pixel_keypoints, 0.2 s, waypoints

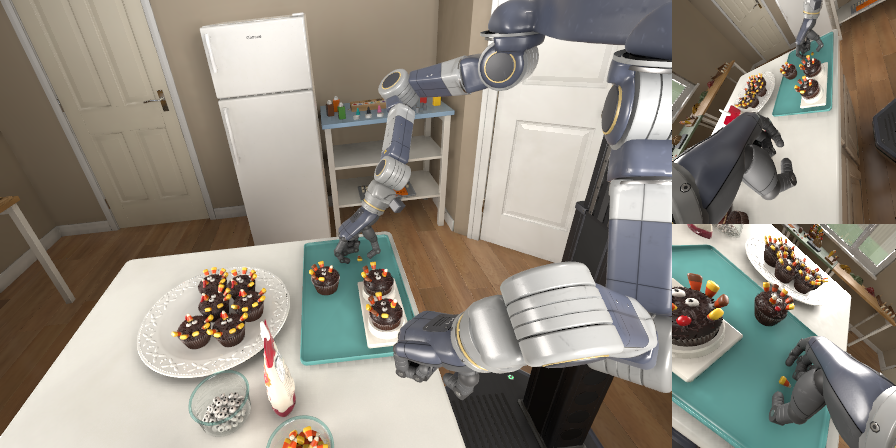R 59 93 940, 15 89 44, -97 22 -12, 28, tips 16 17 111, 16 76 112, 7 44 72, -10 41 63, -22 39 58. L 130 200 476, 9 85 52, 62 36 -70, 9, tips 18 -30 106, 18 -65 108, 7 -43 74, -10 -40 66, -22 -39 59. Base. Camera 575, -10 -85 -52

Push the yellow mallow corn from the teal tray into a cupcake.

R516489502535547502510557500t500486513i500514514m500500500r500500501l500500502 L605626500610740496589715503t500500500i500500501m500500500r500500500l501500500 B500500500
